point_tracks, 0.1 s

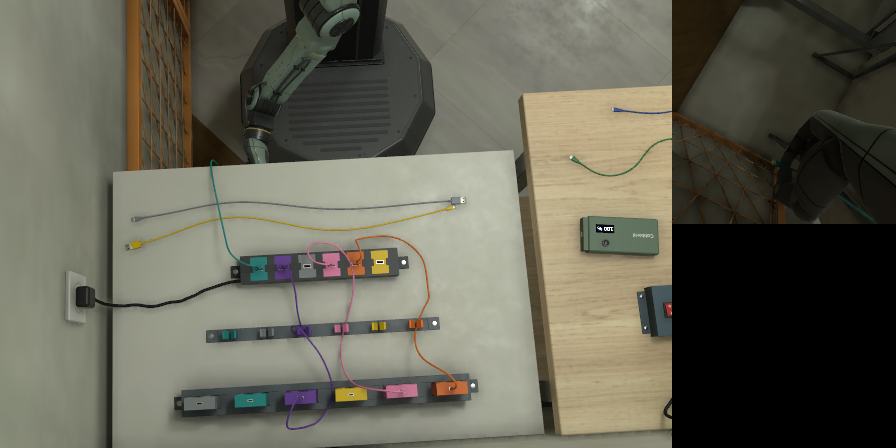R -252 -44 1763, -72 69 1, 68 71 -19, 0, tips 22 47 128, 25 64 131, 8 54 76, -13 51 68. Base. Camera 2269, 0 -20 -98
0: (265.6, 169.8, 1.762)
1: (226.5, 201.6, 1.765)
2: (231.9, 207.5, 1.761)
3: (0.022, 0.047, 0.128)
4: (0.025, 0.064, 0.131)
5: (0.008, 0.054, 0.076)
6: (-0.013, 0.051, 0.068)
base: (0.000, 0.000, 0.000)

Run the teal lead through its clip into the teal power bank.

0: (271.5, 178.8, 1.751)
1: (230.3, 207.7, 1.760)
2: (235.2, 214.1, 1.756)
3: (0.023, 0.054, 0.125)
4: (0.027, 0.055, 0.126)
6: (-0.013, 0.051, 0.067)
